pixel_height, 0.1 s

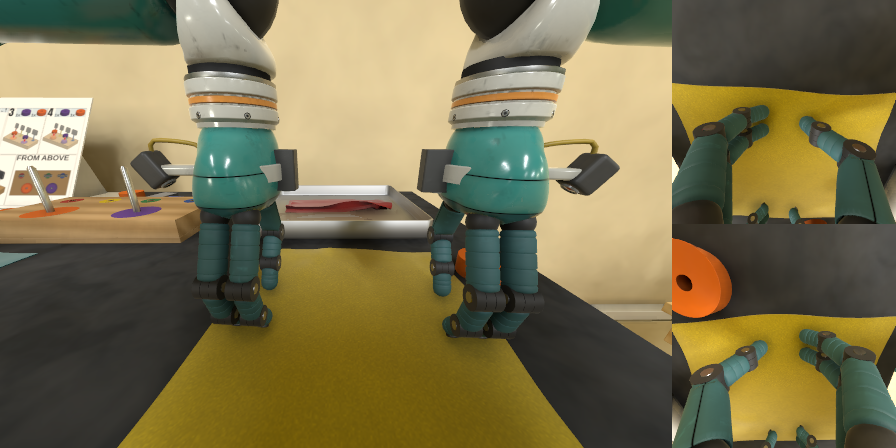R 110 137 171, 0 100 0, -4 0 -100, 35, tips 0 -27 145, 12 25 146, -12 25 146. L -74 137 183, -1 100 1, 6 0 100, 33, tips 0 26 146, 12 -24 146, -12 -24 146. Base. Head 0 20. Camera 154, 0 34 94, 100 0 0

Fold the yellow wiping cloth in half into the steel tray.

R453300014500500500465t500527489i500478492m500479492 L260293015500500500468t500477491i500517495m500516495 B500500500
